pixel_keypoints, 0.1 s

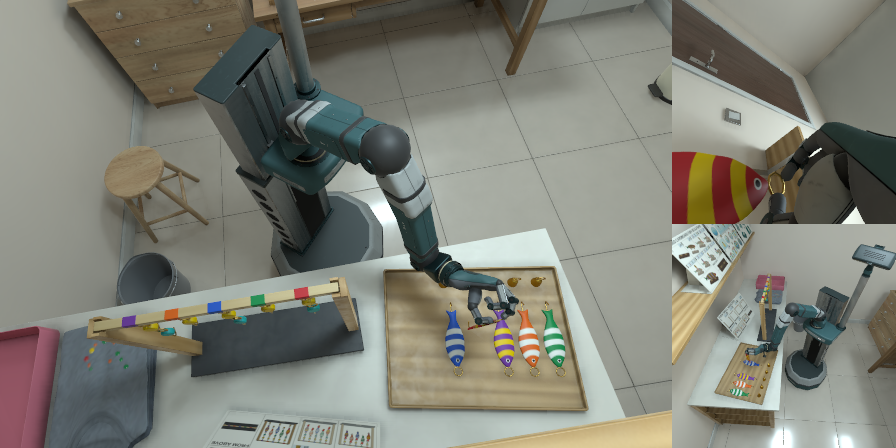R 355 214 810, 18 86 -48, 70 -46 -54, 10, tips 17 26 106, 18 59 107, 6 45 66. Base. Camera 1908, -10 -40 -91

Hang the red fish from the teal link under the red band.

R642570500656648497667642502t500501500i500497499m500500500 B486500500
